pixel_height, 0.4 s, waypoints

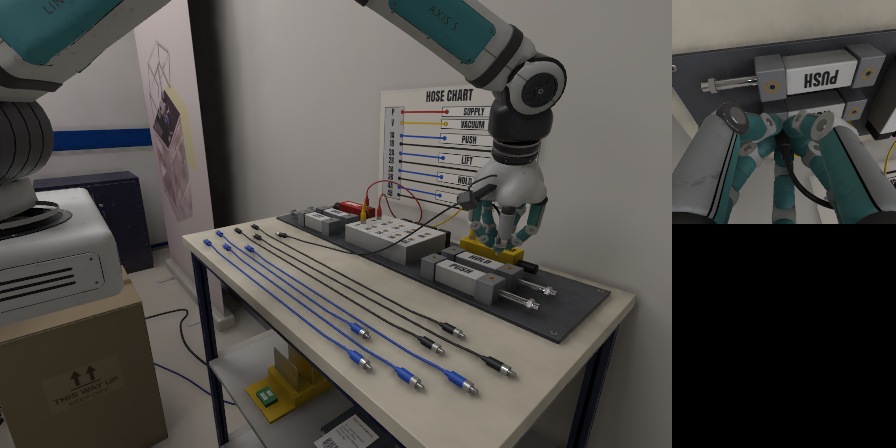R 271 207 559, 11 95 28, 32 -30 90, 6, tips 0 -16 144, 11 -3 146, 5 7 145, -5 7 144, -11 -3 146. Base. Camera 324, 0 30 95, 100 1 0

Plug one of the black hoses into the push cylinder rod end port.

R493259082502501499509t500520487i469510474m481475475r517476477l532510474 B500500500
